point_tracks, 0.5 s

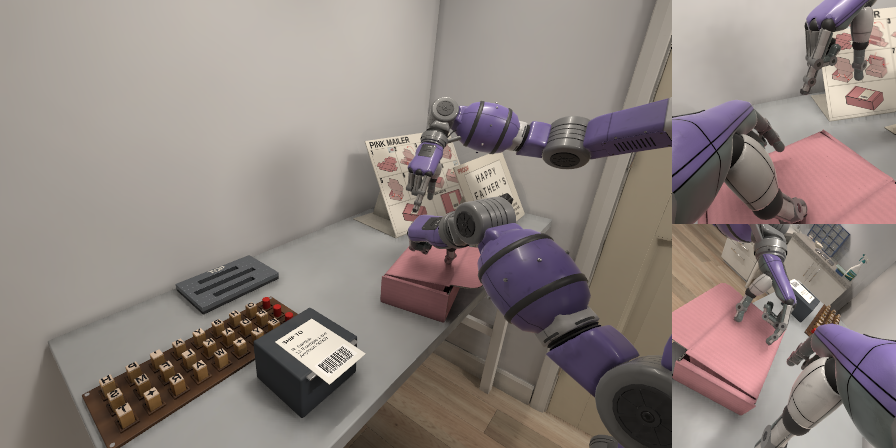R 217 -57 872, -4 91 40, -53 32 -79, 65, tips 15 -8 124, 15 102 125, 6 44 74, -10 40 66. L 207 57 762, 22 60 77, 73 43 -54, 41, tips 15 -8 124, 15 -84 125, 6 -43 74, -10 -40 66. Base. Camera 449, 1 -92 -39
0: (429.7, 151.7, 0.824)
1: (427.9, 195.4, 0.906)
2: (416.4, 204.7, 0.839)
3: (0.015, -0.008, 0.124)
4: (0.015, 0.102, 0.125)
5: (0.006, 0.044, 0.074)
6: (-0.010, 0.040, 0.066)
10: (430.3, 214.9, 0.669)
11: (443.3, 255.9, 0.745)
12: (418.7, 242.8, 0.778)
13: (0.015, -0.008, 0.124)
14: (0.015, -0.084, 0.125)
15: (0.006, -0.043, 0.074)
16: (-0.010, -0.040, 0.066)
base: (0.000, 0.000, 0.000)

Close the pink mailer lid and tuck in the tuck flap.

0: (402.4, 170.2, 0.750)
1: (404.5, 216.0, 0.831)
2: (389.7, 228.2, 0.765)
4: (0.015, 0.101, 0.125)
10: (430.2, 215.1, 0.669)
11: (443.2, 256.0, 0.745)
12: (418.8, 242.9, 0.778)
13: (0.014, -0.009, 0.124)
16: (-0.010, -0.040, 0.065)
